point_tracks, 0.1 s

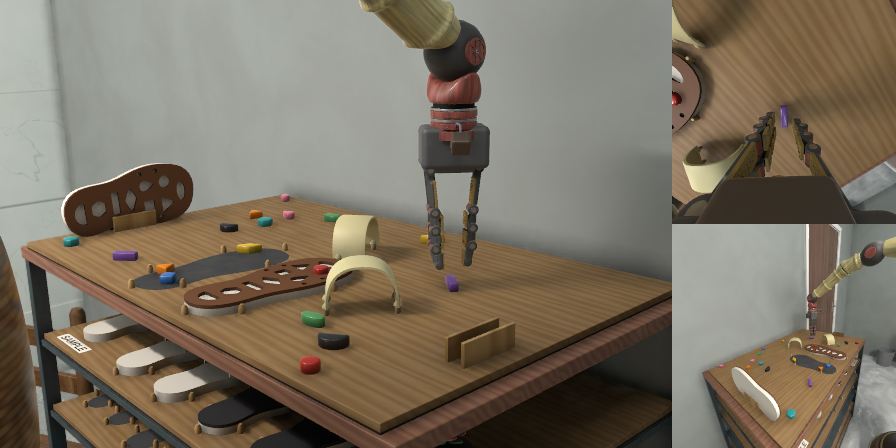R 165 38 1102, 3 97 24, 100 -3 0, 27. Base. Camera 369, -3 -97 -24
0: (451.6, 166.6, 1.073)
1: (434.3, 250.5, 1.102)
2: (467.6, 249.4, 1.102)
base: (0.000, 0.000, 0.000)

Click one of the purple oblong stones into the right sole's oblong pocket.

0: (451.6, 169.3, 1.074)
1: (434.3, 253.0, 1.103)
2: (467.6, 252.1, 1.103)
